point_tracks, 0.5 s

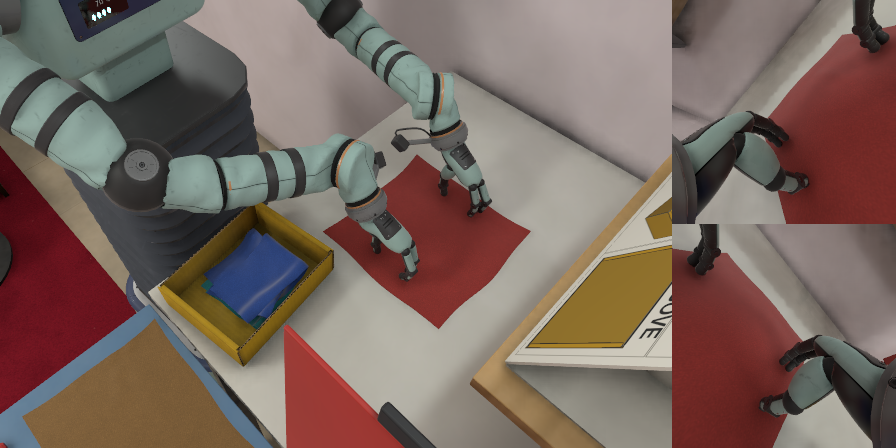R 94 60 895, 0 58 82, 72 56 -40, 50, tips 13 8 105, 18 71 105, 3 70 105. L 222 -42 966, 3 60 80, -70 -56 44, 50, tips 13 -8 104, 18 -70 106, 3 -71 105. Base. Camera 780, -1 -58 -81
0: (397.7, 216.7, 0.797)
1: (375.3, 246.7, 0.909)
2: (407.1, 271.1, 0.881)
3: (0.013, 0.008, 0.105)
4: (0.018, 0.071, 0.105)
5: (0.003, 0.070, 0.105)
10: (468.9, 153.0, 0.870)
11: (442.2, 189.5, 0.982)
12: (473.5, 210.4, 0.950)
13: (0.013, -0.008, 0.104)
14: (0.018, -0.070, 0.106)
15: (0.003, -0.071, 0.105)
base: (0.000, 0.000, 0.000)

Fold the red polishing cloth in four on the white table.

0: (397.7, 218.9, 0.801)
1: (375.2, 248.3, 0.913)
2: (407.0, 272.8, 0.885)
5: (0.003, 0.071, 0.105)
10: (468.6, 155.2, 0.874)
11: (442.0, 191.2, 0.986)
12: (473.3, 212.2, 0.955)
13: (0.013, -0.007, 0.105)
14: (0.018, -0.071, 0.106)
